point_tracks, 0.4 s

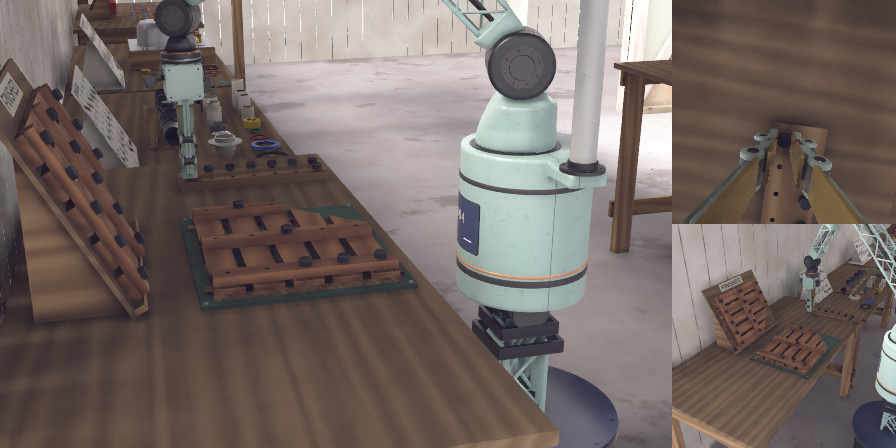R -337 -131 2093, 1 94 33, -23 -32 92, 21. Base. Camera 613, -1 -94 -33
0: (184.0, 114.0, 2.053)
1: (188.3, 168.0, 2.074)
2: (186.8, 163.3, 2.111)
base: (0.000, 0.000, 0.000)

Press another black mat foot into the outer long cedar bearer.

0: (183.8, 110.5, 2.051)
1: (187.7, 163.4, 2.081)
2: (187.0, 161.2, 2.099)
